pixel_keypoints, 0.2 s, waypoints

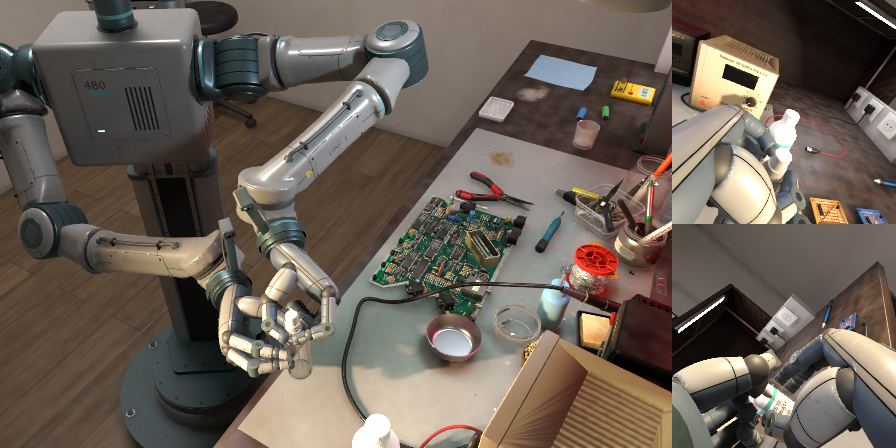R -56 154 720, 91 26 -33, -42 58 -70, 24, tips 16 28 122, 23 66 123, 7 67 122, -8 29 64, -17 31 57. L -55 149 688, -29 89 -34, -95 -21 24, 0, tips 20 -37 106, 20 -54 104, 6 -31 66, -8 -29 63, -17 -31 56. Camera 694, 0 -76 -65

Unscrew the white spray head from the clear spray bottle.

R375640496461669493451694508t504528488i499485495m499485494r500500498l501500501 L483545503445676504464684503t500502500i500498500m499500500r500500500l501500501
